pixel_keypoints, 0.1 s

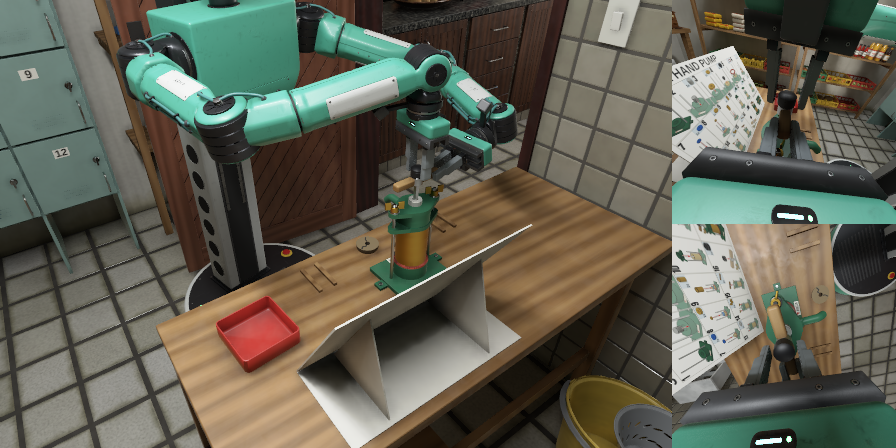R 170 -113 970, 3 81 59, -48 -50 71, 38. L 208 -111 1005, -78 55 -28, -57 -47 68, 17. Base. Camera 768, -3 -81 -59

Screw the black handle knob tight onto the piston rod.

R585335500590427498572407502 L635379500591417497600425503
